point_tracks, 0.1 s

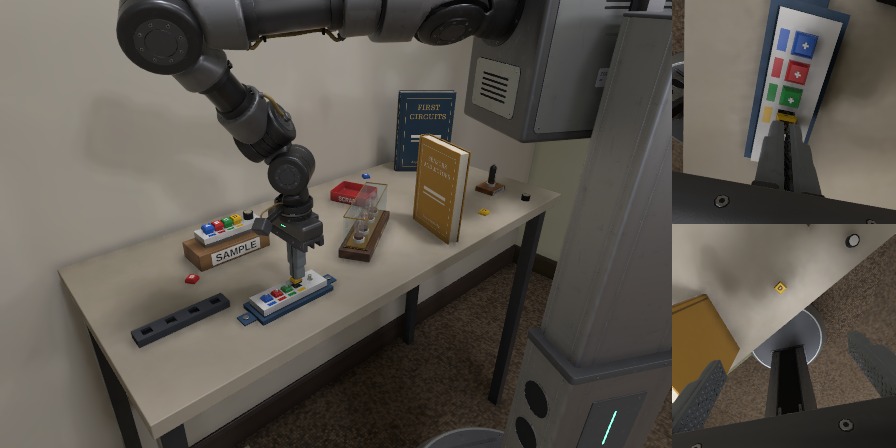R 409 -267 1078, 0 89 46, 97 -10 20, 110. L -75 90 879, 0 89 46, -66 -35 67, 3. Camera 541, 0 -89 -46
0: (516.6, 57.1, 1.023)
1: (482.4, 111.9, 1.065)
2: (531.5, 108.9, 1.091)
10: (293.5, 214.2, 0.824)
11: (292.7, 267.3, 0.887)
12: (299.9, 272.2, 0.871)

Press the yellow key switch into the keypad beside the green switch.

0: (516.5, 57.1, 1.023)
1: (482.4, 111.9, 1.065)
2: (531.5, 109.0, 1.091)
10: (293.7, 216.0, 0.825)
11: (293.4, 269.1, 0.888)
12: (299.6, 273.5, 0.874)
